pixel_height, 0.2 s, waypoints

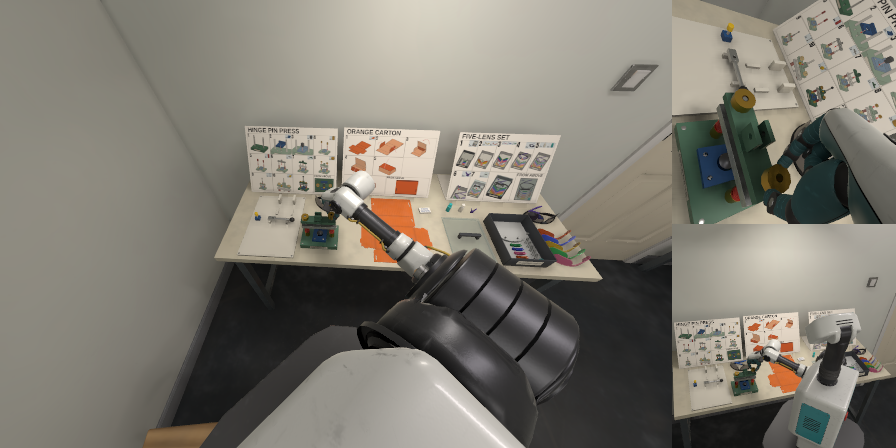R -17 617 544, 0 100 1, -66 0 75, 11, tips 16 29 124, 15 65 125, 7 45 63, -10 43 56, -22 42 51. Base. Head -41 51. Camera 763, 0 78 63, 100 0 0

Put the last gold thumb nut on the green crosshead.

R331214140500500500489t501514496i502488496m500500500r500500500l501499501 B500500500
